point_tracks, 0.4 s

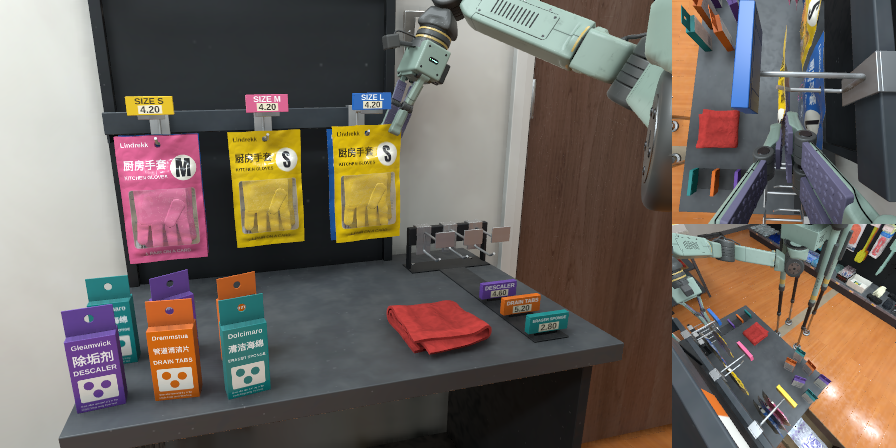R 108 -180 841, -39 91 12, -26 -24 93, 1. Base. Camera 1056, -2 -97 -26
0: (421.8, 62.0, 0.826)
1: (396.6, 124.8, 0.831)
2: (392.1, 124.3, 0.851)
base: (0.000, 0.000, 0.000)

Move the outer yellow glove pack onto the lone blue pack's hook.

0: (418.6, 65.0, 0.839)
1: (393.5, 126.8, 0.846)
2: (389.5, 126.3, 0.865)
